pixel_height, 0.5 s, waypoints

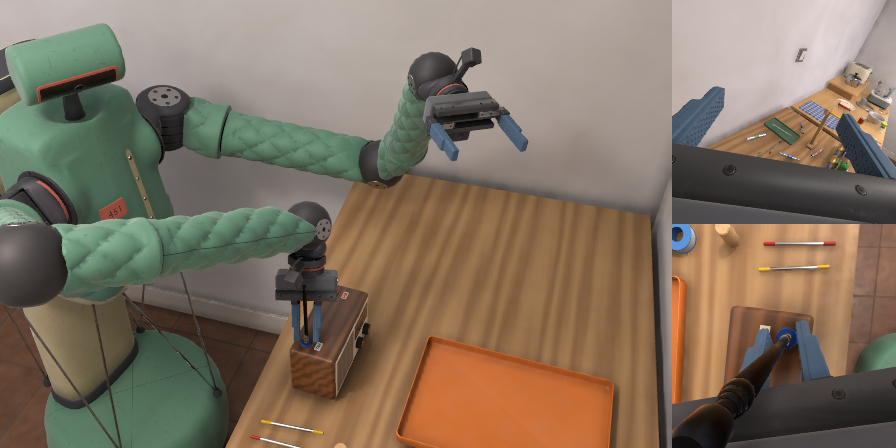R -58 1028 933, -2 90 -44, -100 0 3, 24. L 233 636 966, 31 7 -95, -95 -7 -32, 110. Base. Camera 1171, 0 63 77, 100 0 0

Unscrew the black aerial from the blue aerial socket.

R305333142500514500500 L486146535500500500500 B500500500
